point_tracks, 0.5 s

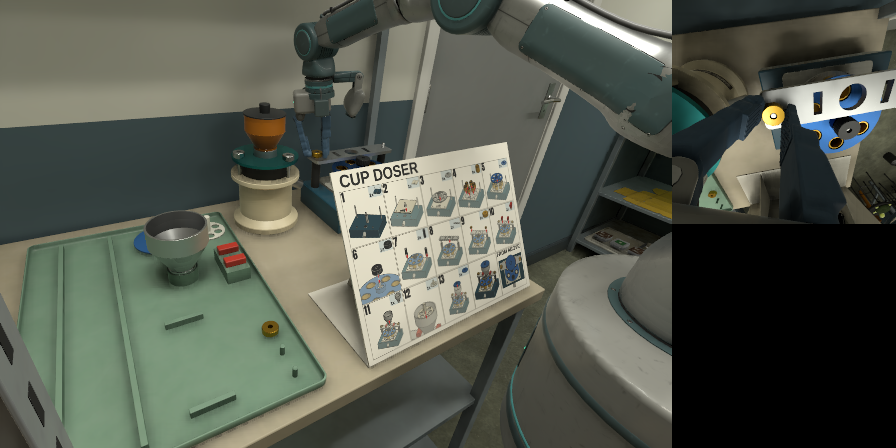R -34 -178 942, 3 85 52, 99 -10 11, 26. Base. Camera 483, 8 -86 -50
0: (318.7, 101.4, 0.879)
1: (311.9, 151.6, 0.940)
2: (330.2, 150.2, 0.945)
base: (0.000, 0.000, 0.000)

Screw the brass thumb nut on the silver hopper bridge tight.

0: (318.7, 101.1, 0.880)
1: (316.5, 151.3, 0.939)
2: (321.2, 153.1, 0.924)
